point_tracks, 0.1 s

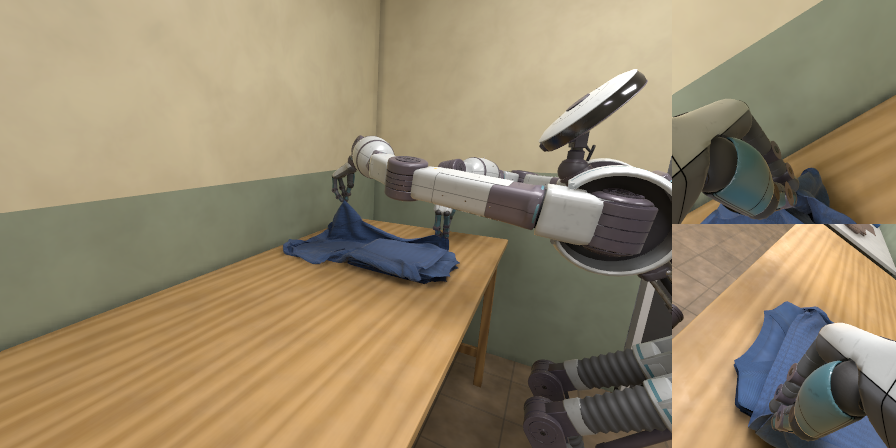R 423 34 1289, 7 93 35, -58 33 -75, 0, tips 20 49 154, 31 62 155, 5 63 155. L 37 -122 1501, 3 95 31, 83 15 -54, 0, tips 21 -48 154, 30 -59 154, 6 -62 156. Base. Camera 454, 0 -97 -24
0: (445.1, 202.4, 1.247)
1: (444.5, 230.9, 1.296)
2: (442.8, 232.7, 1.281)
3: (0.020, 0.049, 0.154)
4: (0.031, 0.062, 0.155)
5: (0.005, 0.063, 0.155)
10: (342.5, 169.6, 1.464)
11: (345.0, 196.3, 1.496)
12: (341.3, 195.8, 1.506)
13: (0.021, -0.048, 0.154)
14: (0.030, -0.059, 0.154)
15: (0.006, -0.062, 0.156)
base: (0.000, 0.000, 0.000)

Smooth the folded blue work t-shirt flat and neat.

0: (445.2, 202.5, 1.247)
1: (444.6, 231.1, 1.297)
2: (442.9, 232.8, 1.282)
3: (0.023, 0.073, 0.146)
4: (0.029, 0.049, 0.149)
5: (0.006, 0.056, 0.151)
10: (342.7, 169.7, 1.465)
11: (345.3, 196.4, 1.497)
12: (341.6, 195.9, 1.508)
13: (0.024, -0.070, 0.146)
14: (0.029, -0.047, 0.149)
15: (0.007, -0.054, 0.151)
